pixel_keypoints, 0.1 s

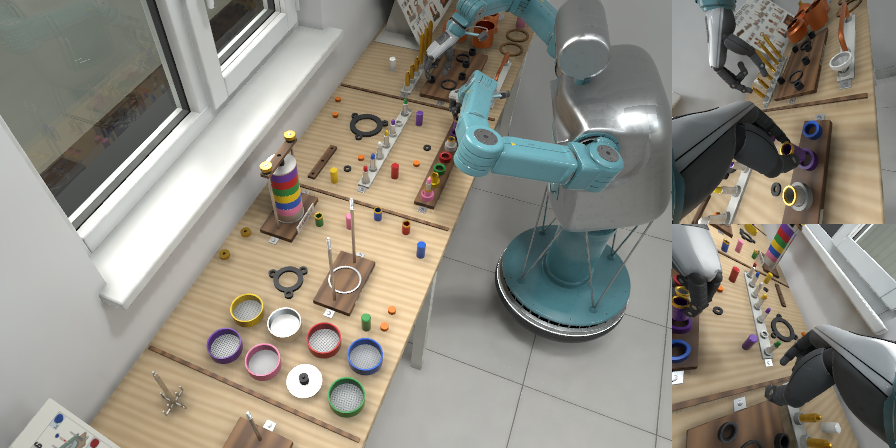R 323 -480 1757, 6 65 76, -94 30 -18, 24, tips 15 20 124, 16 74 126, 6 43 74. L 373 -319 1676, 6 64 77, 34 71 -62, 8, tips 16 -31 124, 16 -63 125, 7 -45 63. Base. Camera 1177, -5 -64 -76

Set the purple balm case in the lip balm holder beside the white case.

R602225500606272500592279500t500500500i500500500m500500500 L625296501621348503619341499t502486496i502514496m500500500 B500500500
